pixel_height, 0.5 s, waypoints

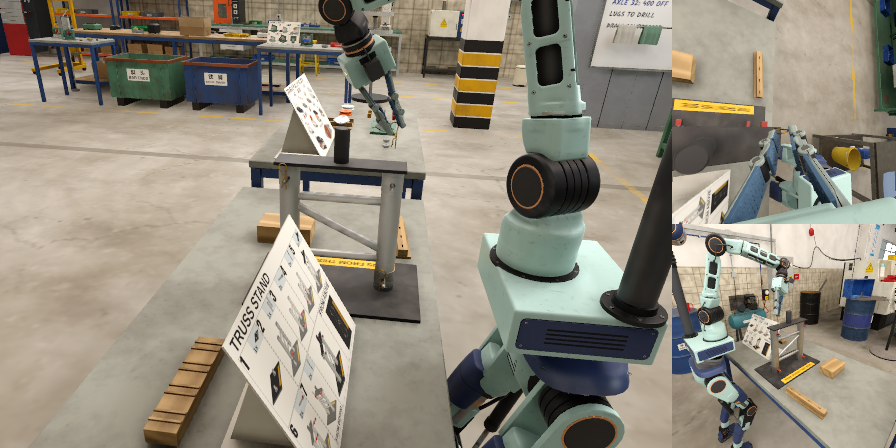R 135 245 1068, 46 85 25, 84 -51 18, 19. Base. Camera 671, 2 42 91, 100 -4 0

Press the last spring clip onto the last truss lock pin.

R387145394499535501481 B500500500
